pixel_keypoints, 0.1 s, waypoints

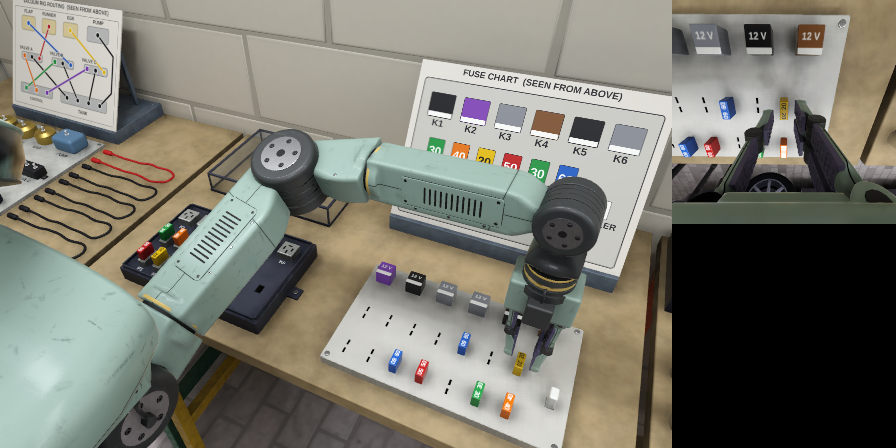R 272 178 725, 4 76 65, 89 27 -37, 26. Base. Camera 675, -5 -75 -65

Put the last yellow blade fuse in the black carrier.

R704602504670676504702693503 B500500500
